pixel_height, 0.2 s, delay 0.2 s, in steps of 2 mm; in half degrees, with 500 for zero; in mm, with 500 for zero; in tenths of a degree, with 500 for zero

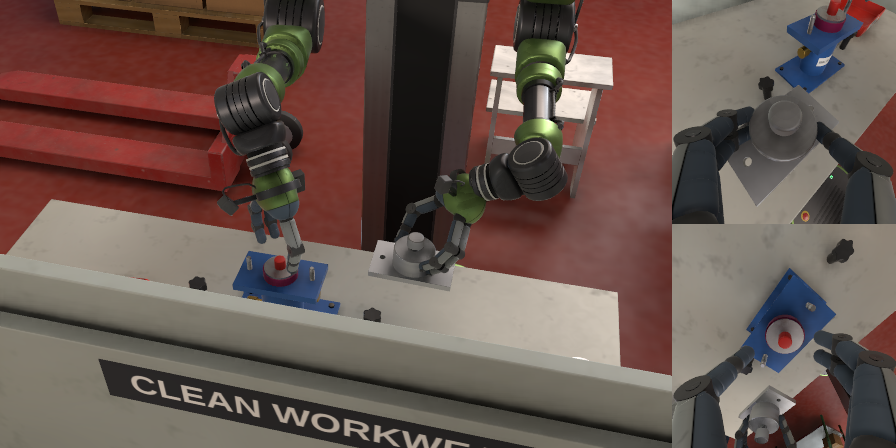R -92 817 867, 0 100 0, -50 0 87, 65, tips 0 -42 146, 12 41 147, -12 40 146. L 127 873 919, -64 66 -38, -52 0 86, 61, tips 0 39 145, 12 -39 146, -12 -39 147. Base. Camera 1835, 0 66 75, 100 1 0

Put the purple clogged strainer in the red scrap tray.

R278248509500500500501i500501500m500500500 L415267460500500499485t500468490i500527494m500528494 B500500500
